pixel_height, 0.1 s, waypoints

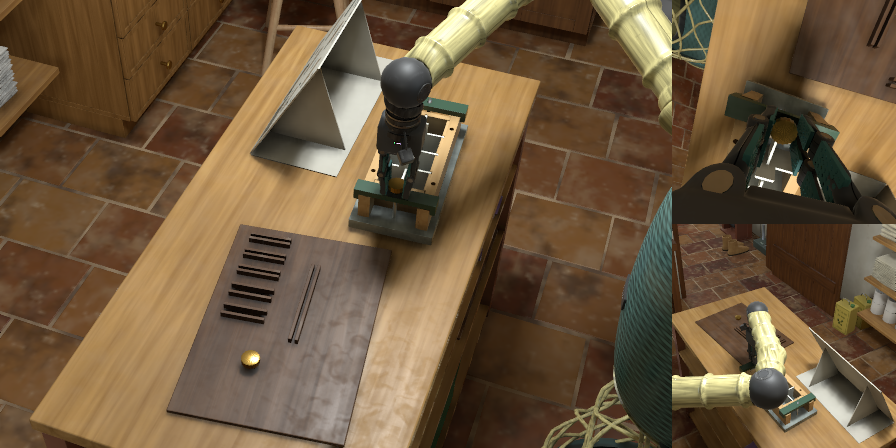R 140 1294 1376, 0 100 0, -97 0 24, 29. Camera 1415, 1 72 70, 100 -2 0

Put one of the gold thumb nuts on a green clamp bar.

R397180121499551501491
